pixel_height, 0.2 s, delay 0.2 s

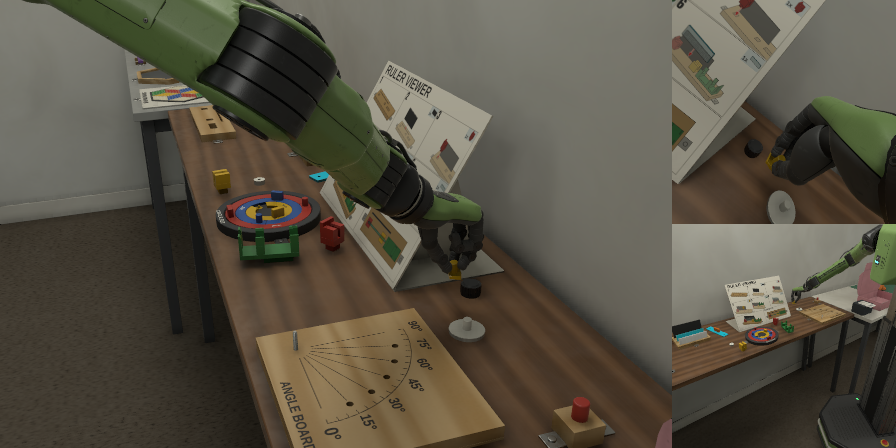R 155 461 870, 18 97 13, 87 -22 45, 4, tips 15 35 124, 24 53 126, 6 54 125, -10 38 61. Base. Camera 548, -1 42 91, 100 2 0

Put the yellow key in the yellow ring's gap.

R468267086496466505496t500506498i499496499m500497499r500501499 B500500500
